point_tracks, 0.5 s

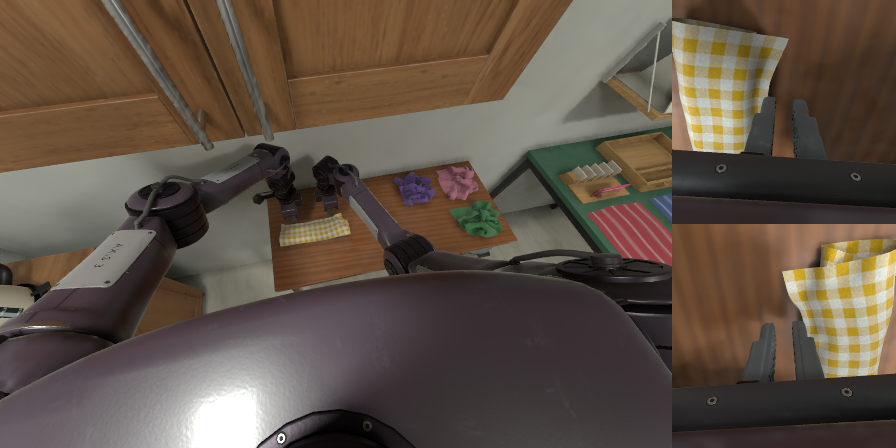R -26 -56 841, 1 49 87, 20 85 -48, 14. L -158 -29 829, 1 49 87, -20 -85 48, 14. Base. Head -12 63. Camera 1528, 0 -45 -89
0: (326.8, 188.1, 0.736)
1: (327.3, 204.3, 0.849)
2: (329.0, 211.7, 0.833)
10: (285.8, 196.1, 0.724)
11: (291.8, 211.5, 0.837)
12: (292.7, 219.2, 0.821)
base: (0.000, 0.000, 0.000)
head: (-0.201, 1.099)

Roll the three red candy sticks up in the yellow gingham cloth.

0: (325.9, 190.9, 0.711)
1: (326.3, 206.0, 0.826)
2: (328.1, 213.9, 0.811)
10: (286.9, 197.7, 0.700)
11: (293.0, 212.1, 0.815)
12: (294.1, 220.2, 0.800)
head: (-0.203, 1.099)
